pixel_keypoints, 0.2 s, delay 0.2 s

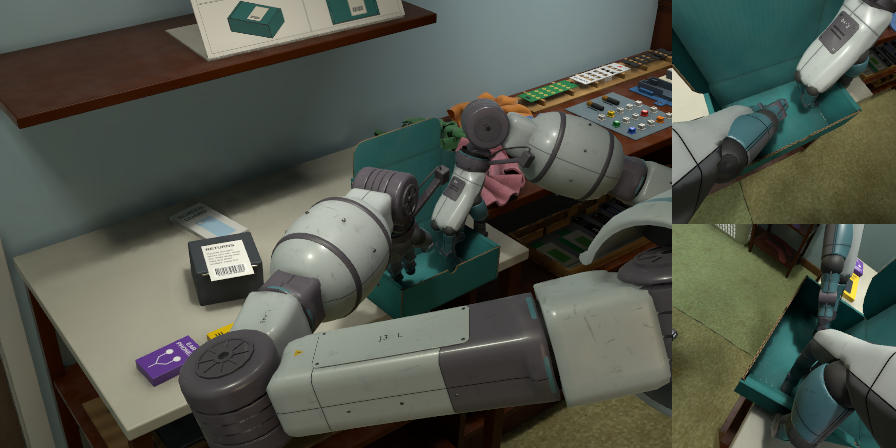R 249 53 1627, 27 73 63, -78 55 -31, 16, tips 22 33 152, 23 84 154, 8 54 89. L 183 114 1460, 61 76 22, 35 -1 -94, 35, tips 72 -128 92, 38 -177 120, 7 -190 126. Base. Camera 1732, -2 -85 -52

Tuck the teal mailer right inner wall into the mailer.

R619471503636533502624546504t500502500i500496499m500500501 L562529509612606507601607497t500500500m491510510 B500500500
